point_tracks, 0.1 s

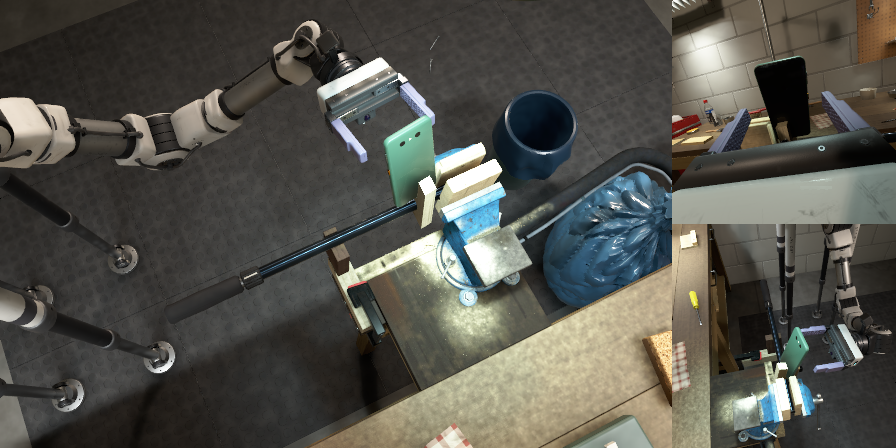R 80 -124 808, 49 70 -52, -86 48 -17, 100. Camera 955, 0 -31 -95
0: (349.3, 82.7, 0.870)
1: (429.1, 113.5, 0.818)
2: (355.8, 152.7, 0.798)

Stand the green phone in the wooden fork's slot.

0: (337.9, 60.9, 0.868)
1: (418.7, 90.0, 0.816)
2: (340.5, 130.3, 0.795)
